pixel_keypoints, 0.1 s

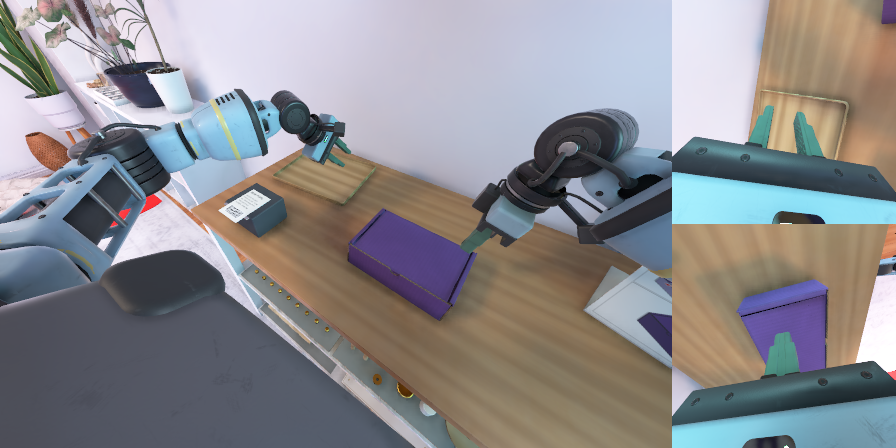R 247 38 415, -18 63 76, -63 52 -58, 0. L 20 -193 646, 58 22 79, -46 89 8, 30. Base. Head 34 46. Camera 473, 0 -70 -72

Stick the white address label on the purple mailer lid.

R727462438665529456662541446 L460378469487419479494395475 B500500500 E500500
